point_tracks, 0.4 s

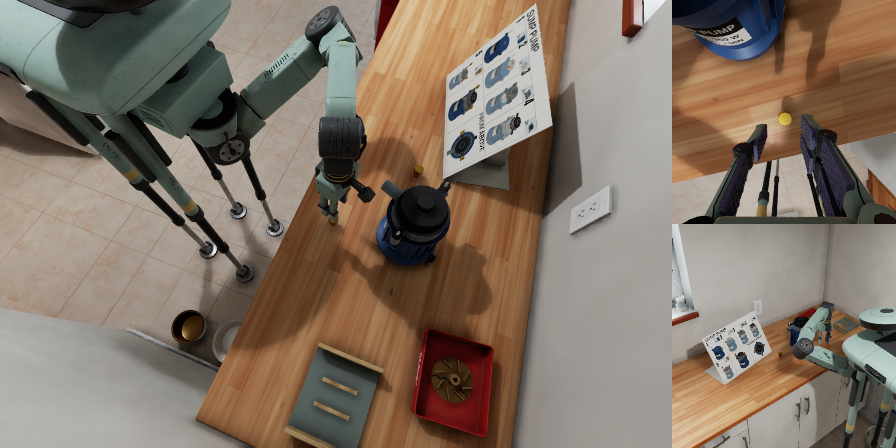R 1 -45 770, -2 41 91, -59 73 -34, 42. Base. Camera 798, 2 -41 -91
0: (336.7, 177.0, 0.660)
1: (343.1, 194.9, 0.780)
2: (327.6, 213.4, 0.759)
base: (0.000, 0.000, 0.000)

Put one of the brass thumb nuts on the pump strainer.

0: (333.7, 186.3, 0.698)
1: (338.4, 201.3, 0.819)
2: (326.6, 220.8, 0.796)
